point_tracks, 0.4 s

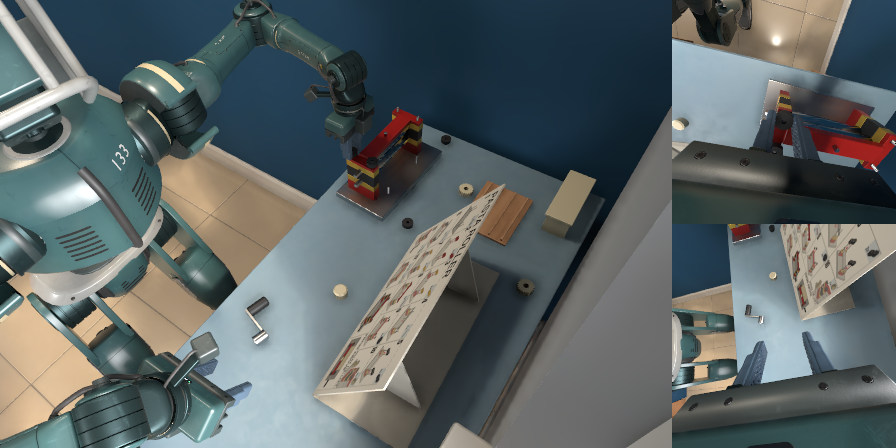R -150 211 697, 33 8 94, 84 43 -33, 50. L 35 -164 1135, 7 60 80, 60 -67 45, 23. Base. Camera 950, -7 -60 -80
0: (168.2, 399.1, 0.585)
1: (205.0, 364.3, 0.709)
2: (244.6, 392.0, 0.686)
10: (348.4, 106.5, 1.039)
11: (356.6, 142.9, 1.145)
12: (345.2, 154.6, 1.126)
base: (0.000, 0.000, 0.000)

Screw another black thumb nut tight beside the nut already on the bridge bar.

0: (168.1, 399.0, 0.584)
1: (205.0, 364.3, 0.709)
2: (244.6, 392.0, 0.685)
10: (348.5, 106.3, 1.039)
11: (352.7, 139.3, 1.152)
12: (349.1, 158.0, 1.118)
